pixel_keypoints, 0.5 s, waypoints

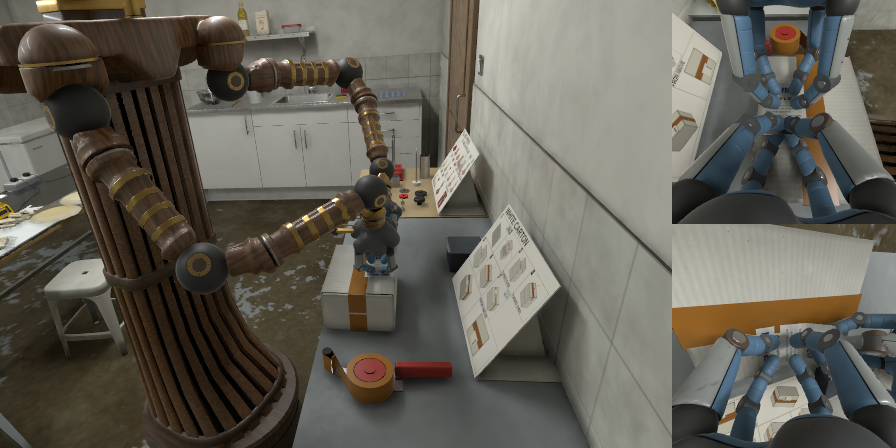R 118 114 1211, 13 67 73, 78 -52 34, 26, tips 0 -22 177, 25 0 179, 0 24 179, -23 1 178. L 130 83 1267, -7 91 -41, -80 -29 -52, 0, tips 0 10 177, 10 0 177, 0 -10 178, -10 0 177. Base. Camera 1544, -7 -90 -43

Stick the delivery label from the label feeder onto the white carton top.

R538519502533568500547551503t500492504i500500500m500500500r497498501 L543484499539536497546539500t500501500i501500500m500499500r499500500 B500500500
